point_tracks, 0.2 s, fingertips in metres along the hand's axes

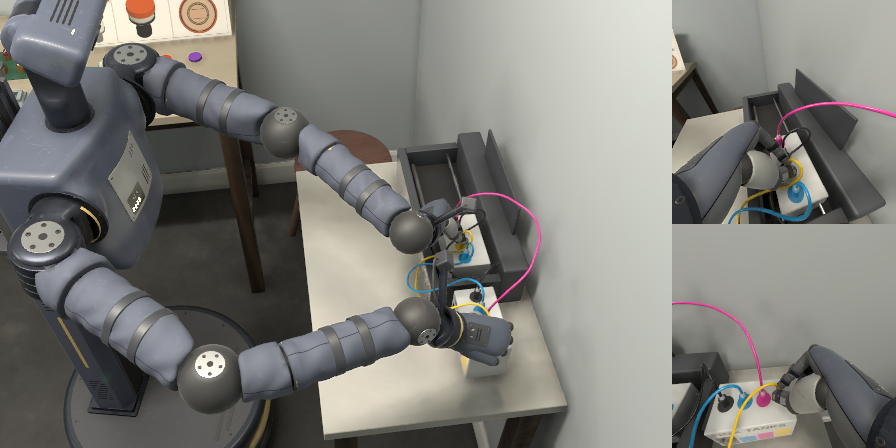R 266 182 1236, 22 15 96, 95 20 -25, 0, tips 17 37 126, 16 54 126, 6 44 67, -10 42 59, -22 41 53. L 240 23 1382, 58 48 65, 11 75 -65, 0, tips 18 -38 125, 16 -54 126, 6 -44 67, -10 -41 59, -22 -40 54. Base. Camera 1190, -3 -65 -76
0: (487.7, 327.6, 1.121)
1: (483.3, 327.1, 1.239)
2: (494.9, 329.9, 1.234)
3 thumb: (0.017, 0.037, 0.126)
4 index: (0.016, 0.054, 0.126)
5 middle: (0.006, 0.044, 0.067)
6 ring: (-0.010, 0.042, 0.059)
7 little: (-0.022, 0.041, 0.053)
10: (428.2, 203.9, 1.303)
11: (460.3, 239.1, 1.375)
12: (458.1, 231.2, 1.388)
13 thumb: (0.018, -0.038, 0.125)
14 index: (0.016, -0.054, 0.126)
15 middle: (0.006, -0.044, 0.067)
16 ring: (-0.010, -0.041, 0.059)
17 little: (-0.022, -0.040, 0.054)
base: (0.000, 0.000, 0.000)

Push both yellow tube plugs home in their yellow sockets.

0: (491.4, 333.3, 1.128)
1: (484.8, 333.2, 1.246)
2: (496.3, 336.1, 1.241)
3 thumb: (0.016, 0.049, 0.122)
4 index: (0.017, 0.044, 0.123)
6 ring: (-0.010, 0.042, 0.058)
7 little: (-0.021, 0.041, 0.053)
10: (431.0, 212.2, 1.320)
11: (460.6, 247.7, 1.393)
12: (458.3, 239.8, 1.407)
13 thumb: (0.016, -0.051, 0.121)
14 index: (0.017, -0.044, 0.123)
17 little: (-0.021, -0.041, 0.053)
